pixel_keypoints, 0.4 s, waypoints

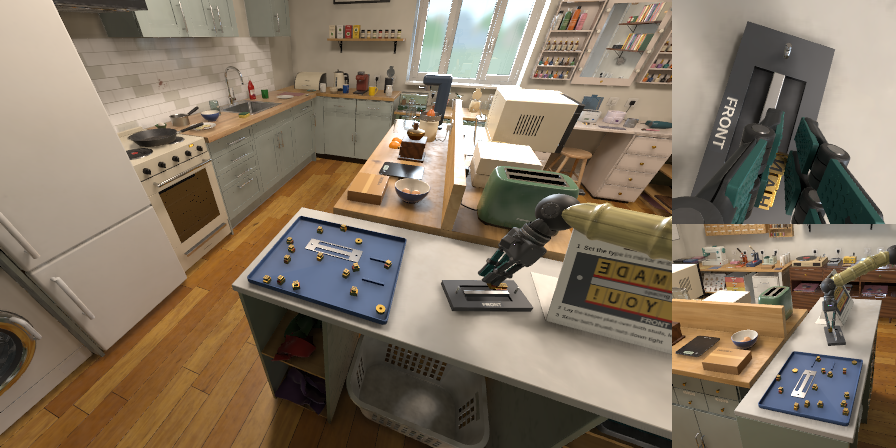R 443 147 742, -37 76 54, 1 -58 82, 13. Base. Camera 1506, 0 -81 -59

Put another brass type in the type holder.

R685535502656584507651574498 B500500500
